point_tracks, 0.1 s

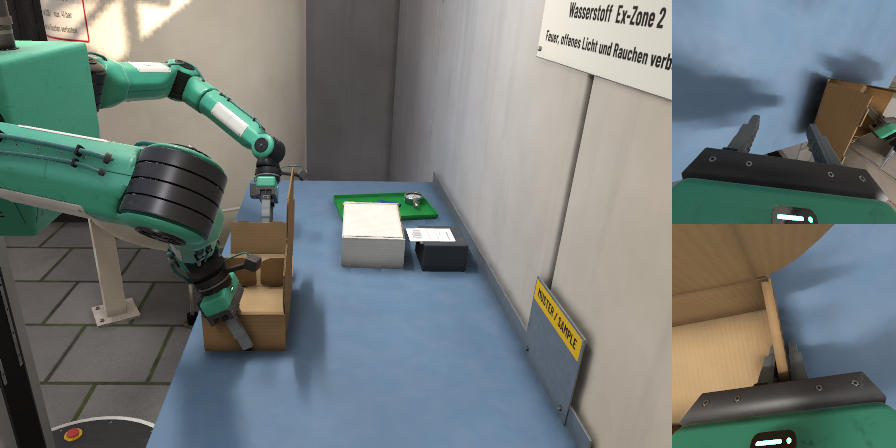R -172 221 1037, 40 86 30, 0 33 -94, 14. L -177 8 1395, 0 99 -17, 3 -17 -99, 70. Base. Camera 647, 2 -92 -40
0: (216.0, 286.4, 1.001)
1: (246.8, 333.6, 1.053)
2: (244.0, 343.0, 1.021)
10: (267.1, 180.7, 1.415)
11: (264.6, 223.0, 1.351)
12: (268.0, 228.7, 1.439)
base: (0.000, 0.000, 0.000)

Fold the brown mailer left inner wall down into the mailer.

0: (215.9, 290.4, 1.006)
1: (247.4, 338.4, 1.052)
2: (244.7, 346.5, 1.023)
10: (267.4, 182.0, 1.412)
11: (264.8, 224.1, 1.346)
12: (268.2, 230.1, 1.434)
